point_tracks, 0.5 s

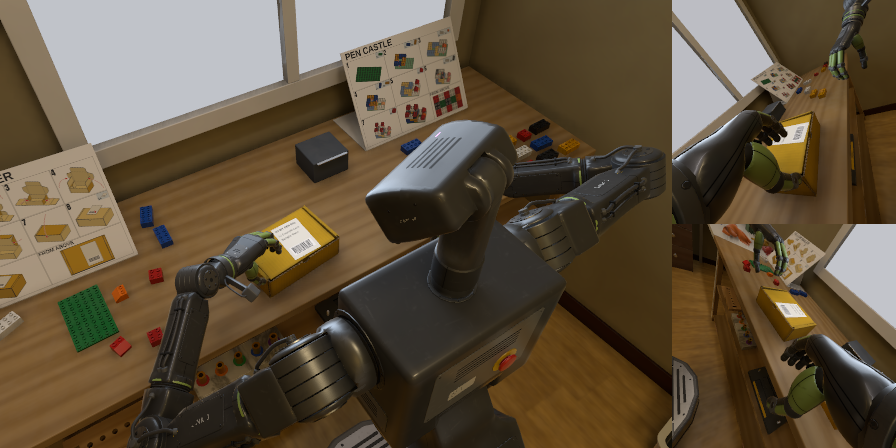R 188 43 1297, -16 75 65, -97 -25 5, 60, tips 15 9 124, 21 84 125, 4 85 125, -13 85 122, -27 87 109. L -151 91 1209, 29 37 88, -38 89 -25, 60, tips 15 -9 125, 21 -84 125, 4 -84 125, -13 -85 122, -28 -87 109. Base. Camera 1082, 0 -68 -73
0: (426.7, 202.4, 1.219)
1: (429.5, 245.1, 1.295)
2: (396.9, 236.7, 1.299)
3: (0.015, 0.009, 0.124)
4: (0.021, 0.084, 0.125)
5: (0.004, 0.085, 0.125)
6: (-0.013, 0.085, 0.122)
7: (-0.027, 0.087, 0.109)
10: (244.0, 246.2, 1.103)
11: (260.4, 280.2, 1.199)
12: (274.9, 247.6, 1.218)
13: (0.015, -0.009, 0.125)
14: (0.021, -0.084, 0.125)
15: (0.004, -0.084, 0.125)
16: (-0.013, -0.085, 0.122)
17: (-0.028, -0.087, 0.109)
base: (0.000, 0.000, 0.000)

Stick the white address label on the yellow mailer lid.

0: (426.7, 202.5, 1.218)
1: (429.4, 245.2, 1.294)
2: (397.0, 236.8, 1.298)
10: (225.3, 299.5, 1.029)
11: (256.3, 317.6, 1.135)
12: (259.3, 279.4, 1.142)
13: (0.015, -0.009, 0.124)
